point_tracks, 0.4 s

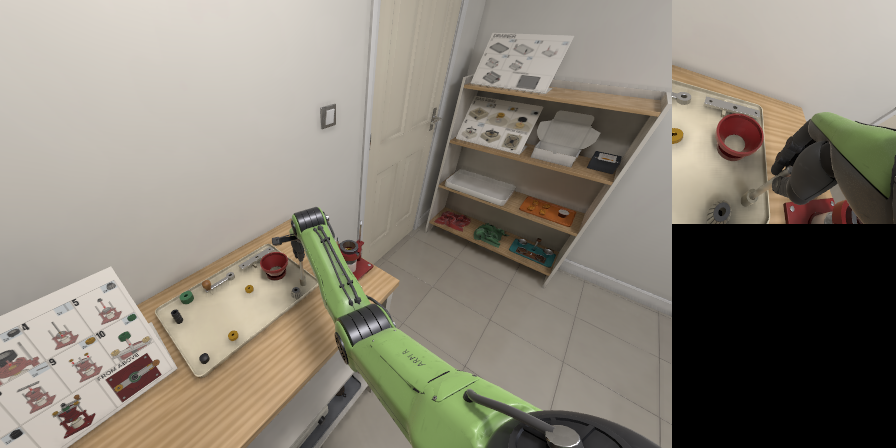R -109 96 841, 0 80 61, -31 -58 76, 1, tips 16 38 124, 24 54 125, 7 54 125, -10 40 63. Base. Camera 1581, 0 -80 -61
0: (295.9, 223.3, 0.768)
1: (300.0, 257.0, 0.833)
2: (298.6, 252.4, 0.849)
3: (0.016, 0.038, 0.124)
4: (0.024, 0.054, 0.125)
5: (0.007, 0.054, 0.125)
6: (-0.010, 0.040, 0.063)
base: (0.000, 0.000, 0.000)

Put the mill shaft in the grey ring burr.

0: (294.3, 208.6, 0.739)
1: (298.7, 244.5, 0.804)
2: (297.3, 240.2, 0.819)
3: (0.017, 0.047, 0.121)
4: (0.023, 0.049, 0.124)
5: (0.006, 0.048, 0.122)
6: (-0.010, 0.040, 0.059)
